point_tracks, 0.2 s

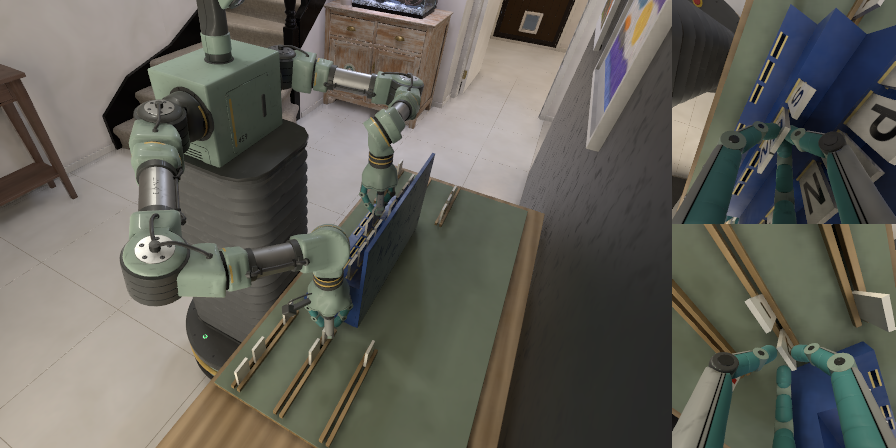R -15 223 843, 0 76 65, -3 -65 76, 20, tips 0 -18 146, 16 9 146, -15 9 147. L 113 -40 1037, 2 74 67, 86 -35 36, 2, tips 0 7 145, 11 -7 146, -6 -3 145. Base. Camera 804, 4 -74 -67
0: (327.7, 288.7, 0.766)
1: (328.5, 331.8, 0.828)
2: (328.3, 316.6, 0.858)
3: (0.000, -0.018, 0.146)
4: (0.016, 0.009, 0.146)
5: (-0.015, 0.009, 0.147)
10: (378.9, 171.5, 0.957)
11: (379.9, 206.9, 1.041)
12: (373.2, 209.7, 1.033)
13: (0.000, 0.007, 0.145)
14: (0.011, -0.007, 0.146)
15: (-0.006, -0.003, 0.145)
base: (0.000, 0.000, 0.000)

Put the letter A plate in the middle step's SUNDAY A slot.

0: (327.6, 290.9, 0.770)
1: (328.5, 333.6, 0.833)
2: (328.2, 318.3, 0.863)
3: (0.000, -0.019, 0.146)
4: (0.015, 0.009, 0.146)
10: (378.5, 173.2, 0.961)
11: (379.9, 208.6, 1.044)
12: (373.7, 211.2, 1.037)
13: (0.000, -0.004, 0.139)
14: (-0.006, 0.003, 0.136)
15: (0.008, 0.005, 0.136)
